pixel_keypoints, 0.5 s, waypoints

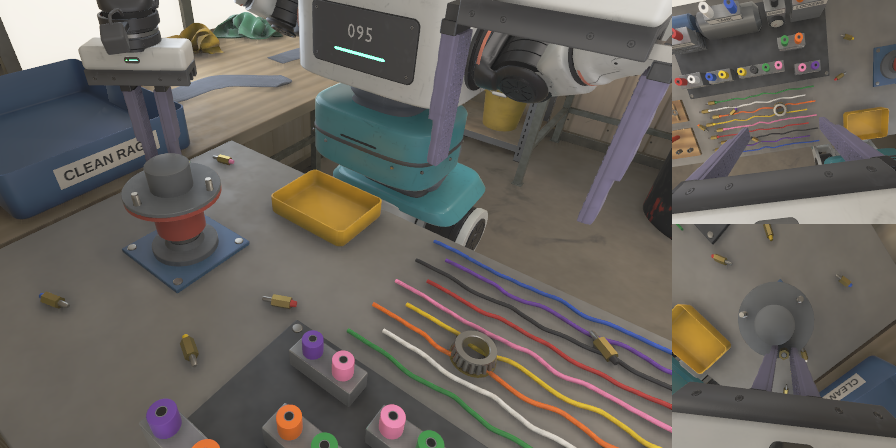R -257 -99 668, -2 78 62, -100 0 -3, 23. L 153 -43 395, -2 79 62, -77 -40 49, 128. Base. Camera 1326, 2 -79 -62

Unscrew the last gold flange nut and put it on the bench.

R309281502332410478326390524 L714213500 B500500500
